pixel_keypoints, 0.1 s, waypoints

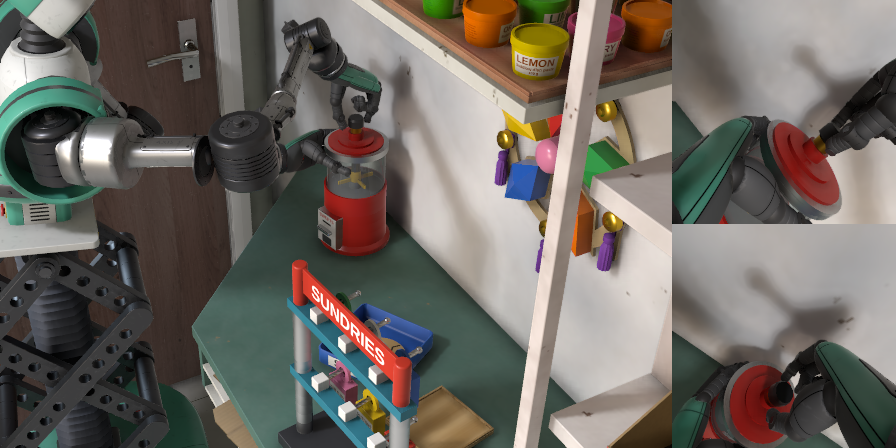R 36 -196 1819, 0 82 57, 87 -28 40, 23, tips 15 21 124, 15 74 125, 6 43 72, -10 40 62, -22 39 57. L 34 -133 1865, 96 27 -12, -25 55 -80, 96, tips 14 14 122, 20 -111 120, 3 -110 125, -13 -109 121, -29 -104 103. Base. Camera 1147, 0 -82 -57

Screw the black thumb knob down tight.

R518255499513348497523336502t500500500i500500500m500500500r500500502l500500502 L458371500510417501523373498t498475504i500506502m502516502r501511503l501502501 B500500500
